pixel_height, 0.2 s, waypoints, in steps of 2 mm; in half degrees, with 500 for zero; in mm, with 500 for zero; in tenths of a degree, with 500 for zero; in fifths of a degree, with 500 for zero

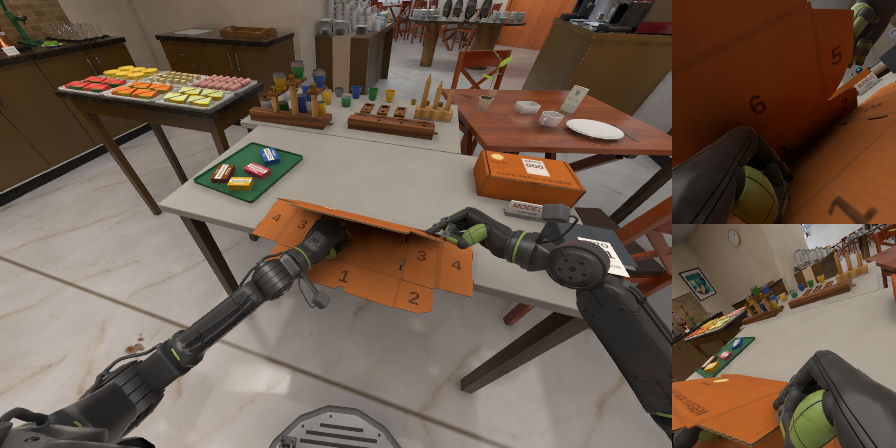R 202 377 353, -89 44 14, 15 -2 99, 0, tips 22 44 80, 17 46 124, 6 43 74, -10 40 66, -23 39 59. L 29 473 416, 49 67 55, -45 74 -51, 0, tips 21 -45 80, 17 -52 126, 6 -44 74, -10 -41 66, -22 -38 60. Base. Head 6 45. Camera 1284, 0 71 71, 100 0 0

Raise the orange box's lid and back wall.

R430236450499499499500t499500500i500497499m500500500r500500499l500500500 L346242400499499500500t501501501i501507497m500500500r500500500l501499500 E500500
